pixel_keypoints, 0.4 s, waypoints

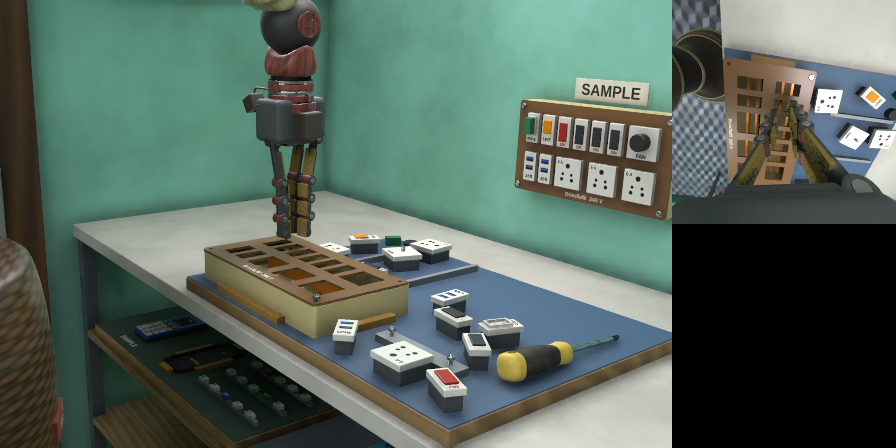R -65 -2 1117, -2 96 26, 67 -18 72, 15. Camera 380, 2 -97 -25

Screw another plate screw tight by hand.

R459382455460515451459506460
